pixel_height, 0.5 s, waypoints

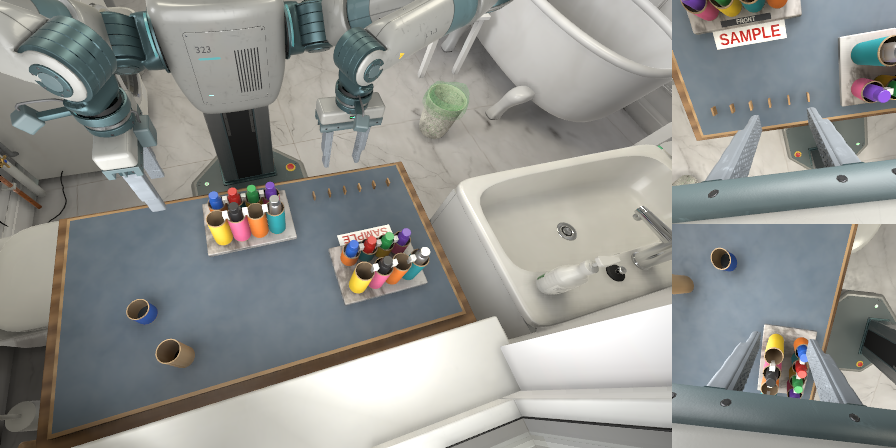R -278 527 341, 0 100 0, -28 0 96, 64. L 77 593 499, 0 100 0, -96 0 -27, 64. Base. Camera 778, 10 88 47, 99 -11 0

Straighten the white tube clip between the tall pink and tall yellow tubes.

done
